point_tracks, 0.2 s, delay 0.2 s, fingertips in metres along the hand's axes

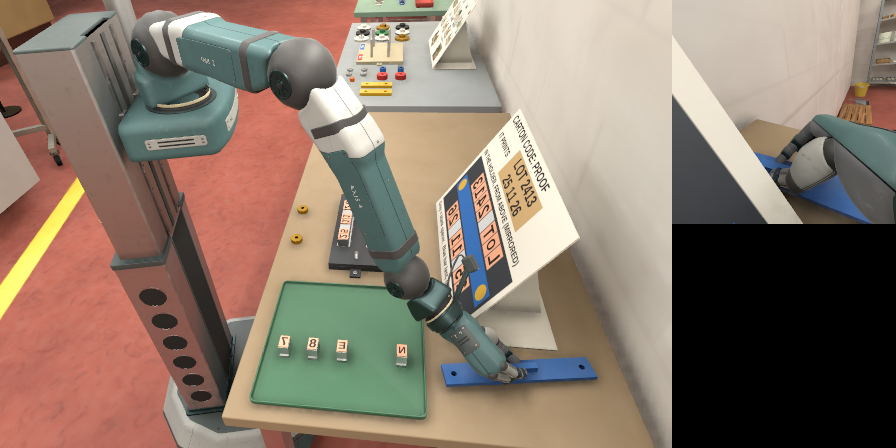R 301 236 705, 78 42 46, 12 62 -77, 1, tips 14 35 124, 16 57 125, 7 45 63. Base. Camera 671, -5 -77 -63
0: (470.4, 343.8, 0.649)
1: (513.2, 359.4, 0.713)
2: (518.9, 370.5, 0.697)
3 thumb: (0.014, 0.035, 0.124)
4 index: (0.016, 0.057, 0.125)
5 middle: (0.007, 0.045, 0.063)
base: (0.000, 0.000, 0.000)

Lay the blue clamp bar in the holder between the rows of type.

0: (470.6, 341.4, 0.645)
1: (513.8, 357.4, 0.708)
2: (519.3, 368.0, 0.693)
3 thumb: (0.018, 0.047, 0.120)
4 index: (0.018, 0.044, 0.121)
